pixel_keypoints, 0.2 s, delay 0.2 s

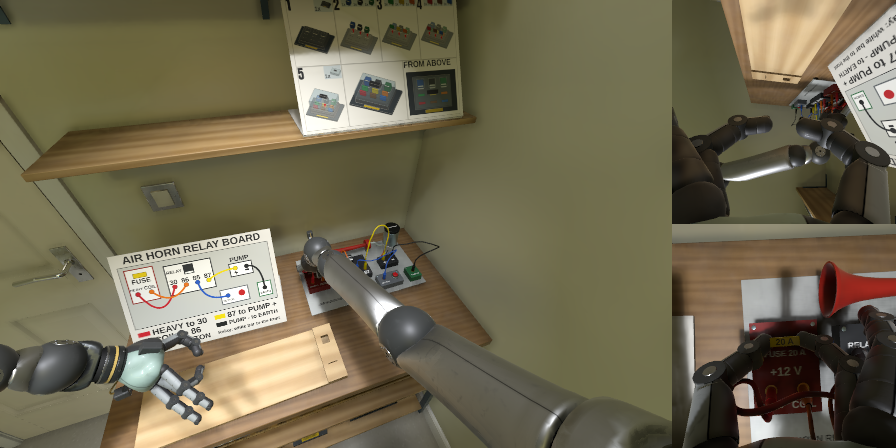R -80 150 969, -12 33 94, 94 -25 21, 22, tips 0 -20 143, 23 77 145, 0 20 146, -23 79 144. L -287 294 589, 67 30 68, -43 -58 69, 21, tips 0 21 129, 23 -103 129, 0 -18 130, -23 -102 129. Base. Camera 792, 0 -77 -64

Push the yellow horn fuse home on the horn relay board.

R479551502474564502480560499t500529486i500501500m500455472r500499501 L304703504366686507368716500t500500500i500501501m500500500r500499500 B500500500
